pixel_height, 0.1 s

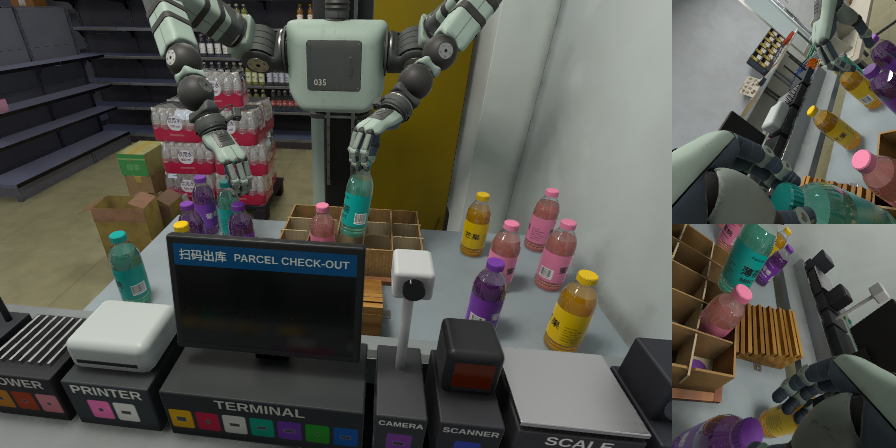R -204 325 730, 0 100 0, 68 0 -73, 36, tips 13 15 104, 18 64 105, 3 64 105, -10 64 102. L 54 271 723, -18 96 -21, 70 27 66, 19, tips 13 -24 104, 18 -53 105, 3 -58 106, -11 -50 102. Base. Camera 468, 0 49 87, 100 0 0

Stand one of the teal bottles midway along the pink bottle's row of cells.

R237187140500500500501t500499500i500500500m500501500r500500500 L361163197500500500486t500484495i499507498m501510496r500502499
